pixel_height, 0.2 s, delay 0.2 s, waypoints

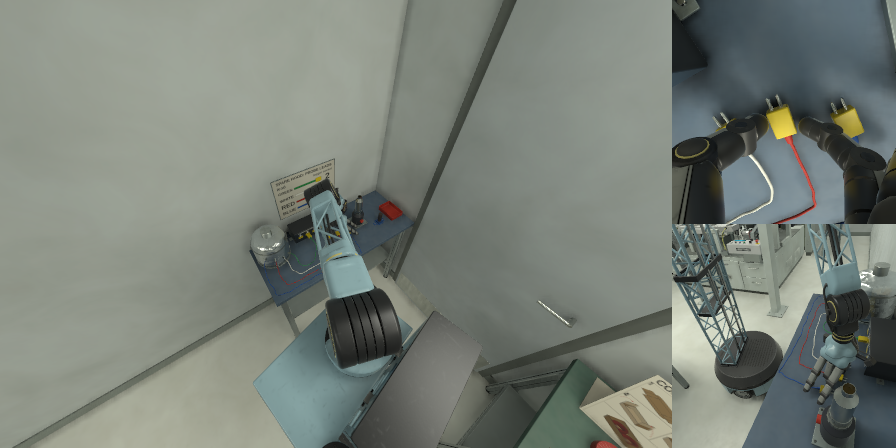R 13 1192 965, -1 100 6, 100 0 8, 31, tips 0 -29 176, 30 125 157, 0 26 178, -30 125 157. Camera 1217, 0 75 66, 100 0 0

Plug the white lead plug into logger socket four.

R337231025500500500491t500503500i500499501m500497500r500499501
